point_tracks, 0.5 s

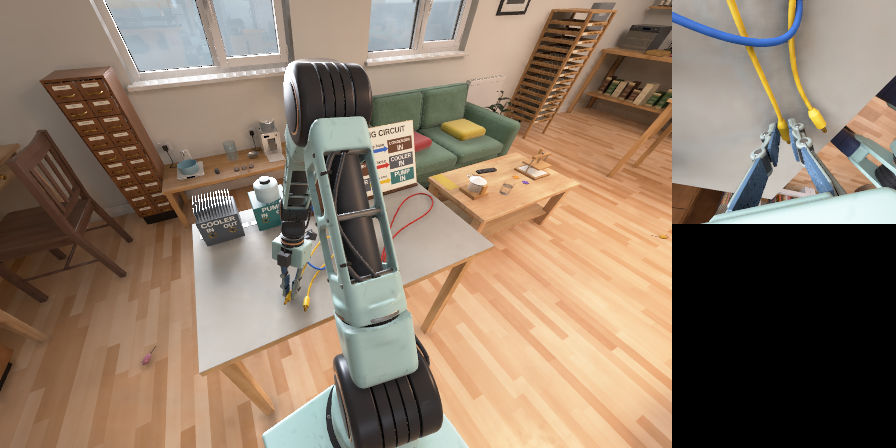R -140 205 760, -12 87 47, 93 27 -27, 16. Base. Camera 704, 0 -73 -69
0: (290.7, 258.4, 0.703)
1: (284.3, 287.9, 0.765)
2: (294.7, 292.0, 0.755)
base: (0.000, 0.000, 0.000)

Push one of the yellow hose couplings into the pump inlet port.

0: (273.6, 261.9, 0.660)
1: (268.8, 291.5, 0.725)
2: (273.2, 295.5, 0.716)
